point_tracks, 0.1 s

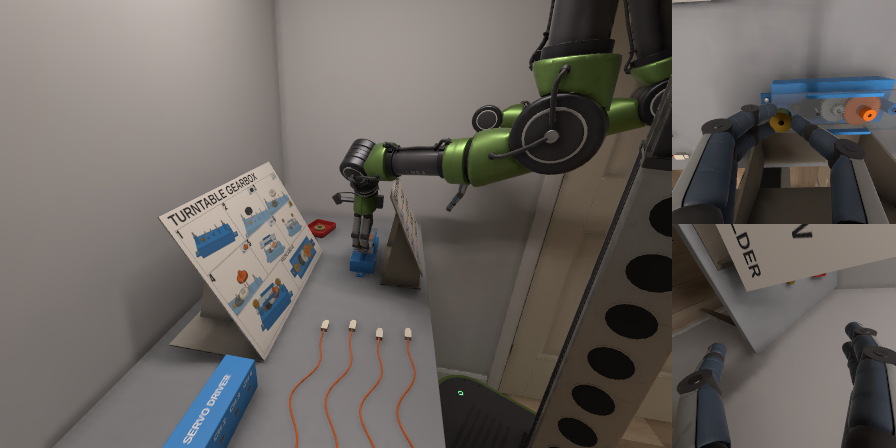R 308 -110 954, -64 52 56, -62 -78 1, 126, tips 0 -75 146, 12 74 147, -12 74 147. L 72 48 806, -2 92 39, 33 -36 87, 14, tips 0 15 145, 12 -16 146, -12 -16 146. Base. Camera 443, 1 -92 -39
0: (468.9, 162.9, 0.887)
1: (449.4, 205.8, 0.954)
2: (419.7, 169.0, 0.955)
3: (0.000, -0.075, 0.146)
4: (0.012, 0.074, 0.147)
5: (-0.012, 0.074, 0.147)
10: (365.4, 197.8, 0.759)
11: (364.3, 238.9, 0.820)
12: (361.1, 244.2, 0.791)
13: (0.000, 0.015, 0.145)
14: (0.012, -0.016, 0.146)
15: (-0.012, -0.016, 0.146)
base: (0.000, 0.000, 0.000)

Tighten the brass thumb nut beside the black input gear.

0: (468.9, 162.9, 0.887)
1: (449.4, 205.8, 0.953)
2: (419.7, 169.0, 0.955)
10: (365.5, 198.0, 0.757)
11: (365.9, 240.6, 0.811)
12: (360.5, 242.8, 0.799)
13: (0.000, 0.002, 0.139)
14: (0.012, -0.005, 0.142)
15: (-0.012, -0.006, 0.143)
